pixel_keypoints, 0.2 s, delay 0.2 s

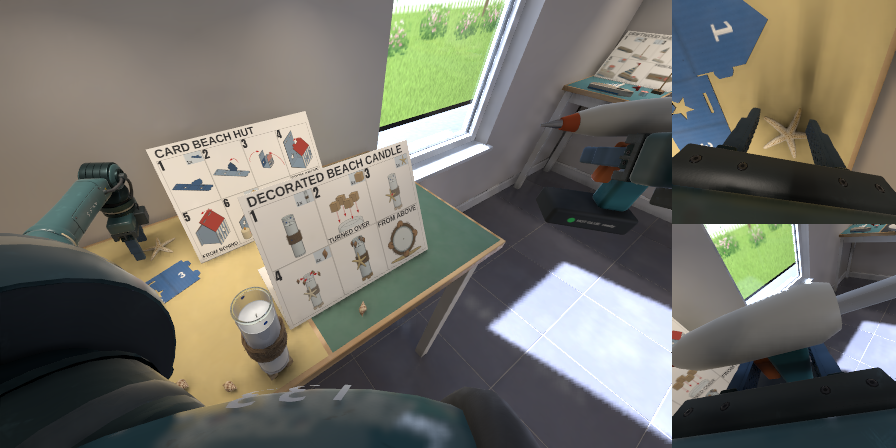R 362 -84 342, 17 -29 94, 98 13 -14, 55. L -514 58 707, -8 76 65, -43 -61 67, 62. Base. Camera 566, 0 -73 -69

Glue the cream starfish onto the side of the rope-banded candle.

R880412496751396496814403498 L288477503312514507304547503 B500500500
